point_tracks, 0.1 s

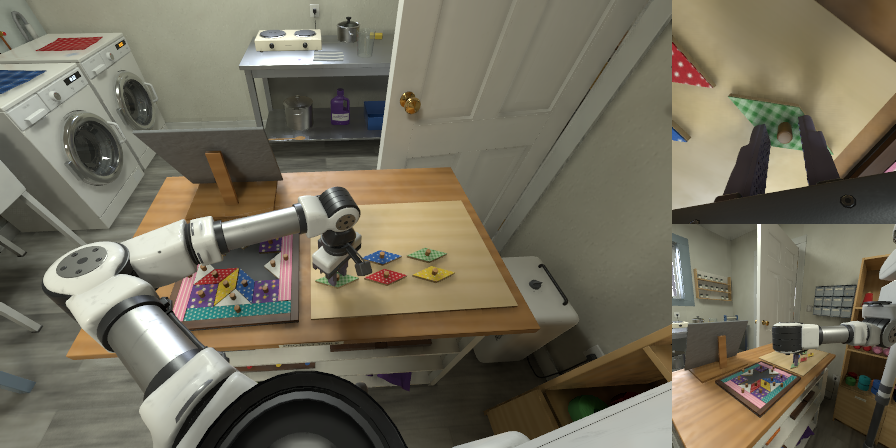R 3 124 672, 0 67 74, -66 56 -51, 26. Base. Camera 1433, 0 -68 -74
0: (336.8, 243.7, 0.584)
1: (342.5, 268.4, 0.684)
2: (329.9, 280.9, 0.660)
base: (0.000, 0.000, 0.000)

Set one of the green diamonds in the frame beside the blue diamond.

0: (336.8, 243.8, 0.584)
1: (339.1, 271.9, 0.678)
2: (333.5, 277.4, 0.667)
